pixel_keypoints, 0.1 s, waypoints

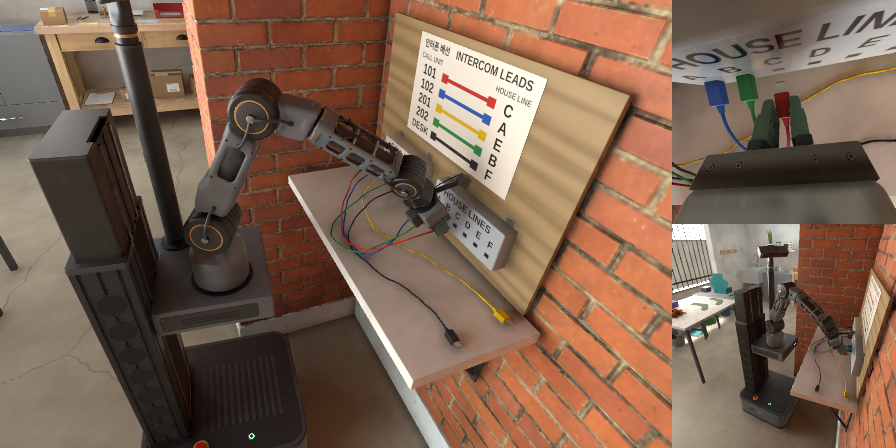R 247 5 969, 49 55 67, 37 56 -74, 17. Base. Camera 679, 5 -80 -59

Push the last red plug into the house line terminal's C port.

R583456500599497494603505506 B500500500
